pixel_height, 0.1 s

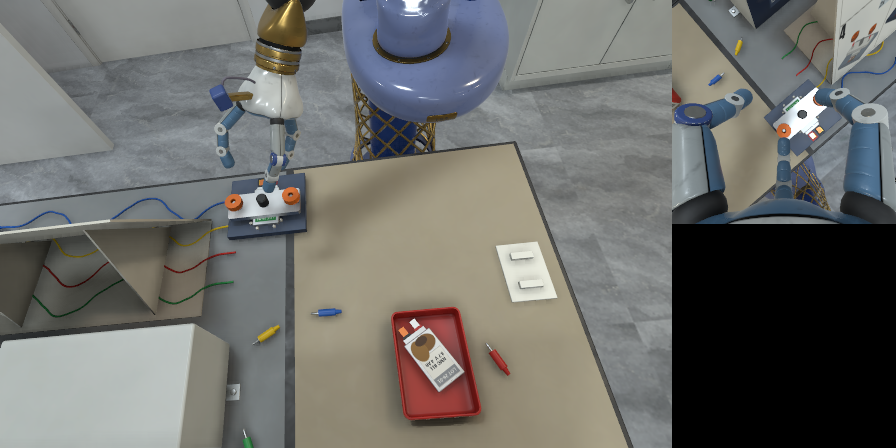R -171 452 361, -34 82 -45, -44 29 85, 80, tips 0 -48 146, 42 23 147, -41 24 147. Base. Camera 620, -10 87 49, 99 12 0

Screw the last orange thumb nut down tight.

R257165173497494506501t500500500i500500500m500500500
